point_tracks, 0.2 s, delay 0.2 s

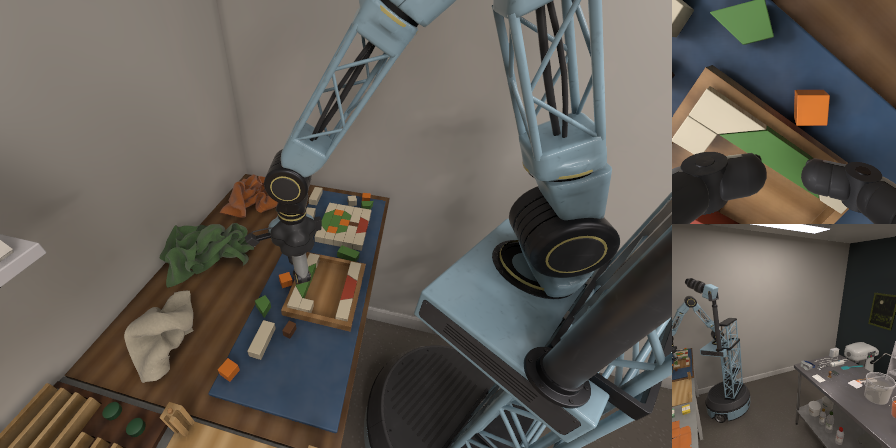R -102 110 772, -5 72 69, -36 -66 66, 22, tips 0 -24 158, 30 125 157, 0 21 160, -30 124 157. Camera 687, 3 -76 -65
0: (292.3, 233.3, 0.689)
1: (296.6, 273.2, 0.758)
2: (292.0, 260.7, 0.786)
3: (0.000, -0.024, 0.158)
4: (0.030, 0.125, 0.157)
5: (0.000, 0.021, 0.160)
6: (-0.030, 0.124, 0.157)

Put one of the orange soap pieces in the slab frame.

0: (291.2, 230.5, 0.692)
1: (300.0, 268.8, 0.766)
2: (283.1, 260.7, 0.780)
3: (0.000, -0.028, 0.159)
5: (0.000, 0.025, 0.160)
6: (-0.030, 0.125, 0.157)
